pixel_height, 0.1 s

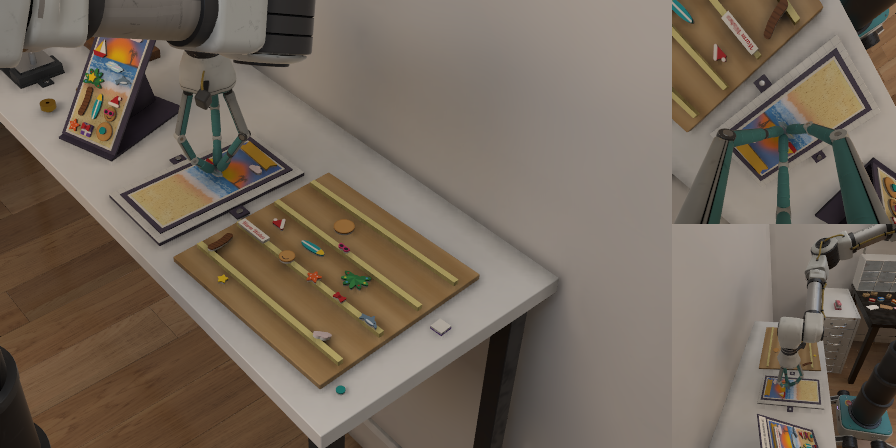R -185 884 1186, 0 100 0, -89 0 46, 4, tips 0 -8 198, 10 5 199, -6 3 197. Base. Camera 925, 0 65 76, 100 0 0

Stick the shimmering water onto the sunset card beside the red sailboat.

R216163039500501500496t500502499i496497499m503499499 B500500500
